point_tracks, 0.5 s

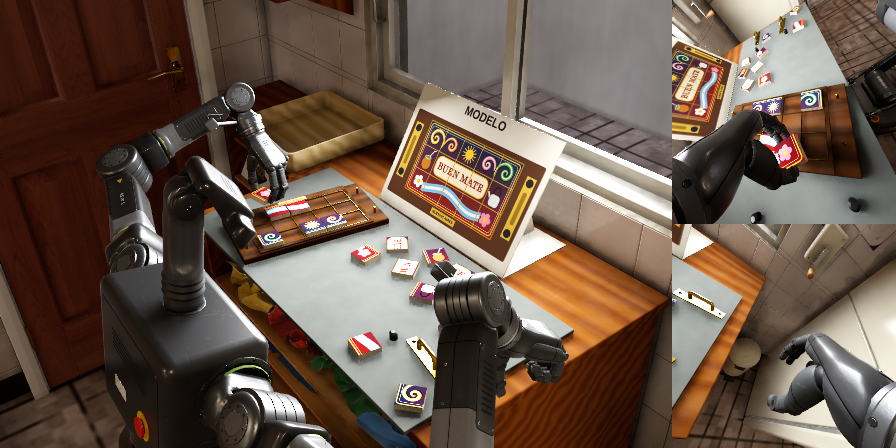R 270 225 1045, 7 83 55, 92 -26 28, 58, tips 15 10 125, 24 83 125, 7 83 126, -10 40 66, -22 39 60. L -167 -74 1689, -8 84 53, -78 -38 50, 43, tips 15 -17 124, 24 -75 125, 6 -76 125, -10 -43 56, -22 -42 51. Base. Camera 1811, -7 -84 -54
0: (528.5, 315.3, 0.979)
1: (498.6, 387.6, 1.034)
2: (544.5, 370.3, 1.056)
3: (0.015, 0.010, 0.125)
4: (0.024, 0.083, 0.125)
5: (0.007, 0.083, 0.126)
6: (-0.010, 0.040, 0.066)
7: (-0.022, 0.039, 0.060)
10: (264.7, 145.2, 1.625)
11: (253.6, 186.6, 1.704)
12: (273.3, 196.4, 1.673)
13: (0.015, -0.017, 0.124)
14: (0.024, -0.075, 0.125)
15: (0.006, -0.076, 0.125)
16: (-0.010, -0.043, 0.056)
17: (-0.022, -0.042, 0.051)
base: (0.000, 0.000, 0.000)

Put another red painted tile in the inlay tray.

0: (528.6, 315.5, 0.979)
1: (498.6, 387.7, 1.033)
2: (544.6, 370.4, 1.056)
5: (0.007, 0.084, 0.126)
7: (-0.021, 0.039, 0.060)
10: (256.7, 161.5, 1.602)
11: (251.3, 199.6, 1.691)
12: (257.6, 211.5, 1.656)
13: (0.016, -0.029, 0.122)
14: (0.023, -0.069, 0.124)
15: (0.006, -0.069, 0.123)
16: (-0.010, -0.044, 0.056)
